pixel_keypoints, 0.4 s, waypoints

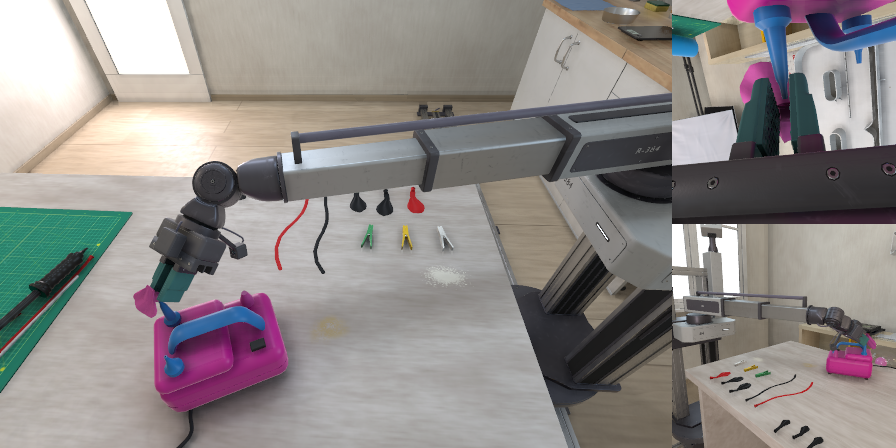R -263 104 529, -42 91 -9, 85 35 -39, 12. Base. Camera 617, -2 -71 -70

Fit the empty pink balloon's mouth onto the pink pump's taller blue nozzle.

R368504521329601515338610524 B500501500
